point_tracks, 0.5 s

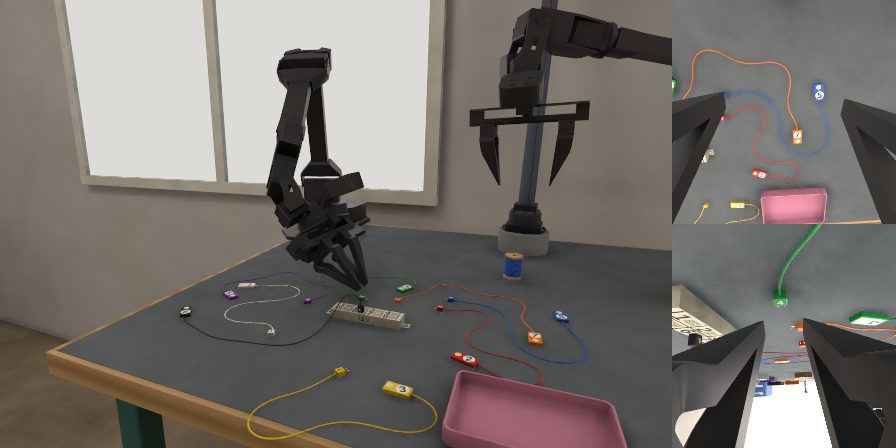R 36 87 634, 64 75 -19, 49 -20 85, 22. L 276 -68 598, 6 97 23, 87 6 -49, 66. Camera 258, -1 -98 -22
0: (310.2, 221.4, 0.658)
1: (352.2, 283.3, 0.617)
2: (364.2, 274.8, 0.652)
10: (526.7, 91.0, 0.570)
11: (556.4, 176.7, 0.577)
12: (492.0, 176.5, 0.619)

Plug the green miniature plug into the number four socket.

0: (308.8, 231.5, 0.662)
1: (350.8, 293.6, 0.621)
2: (362.7, 284.4, 0.657)
10: (526.6, 90.9, 0.570)
11: (556.3, 176.6, 0.577)
12: (492.0, 176.4, 0.619)
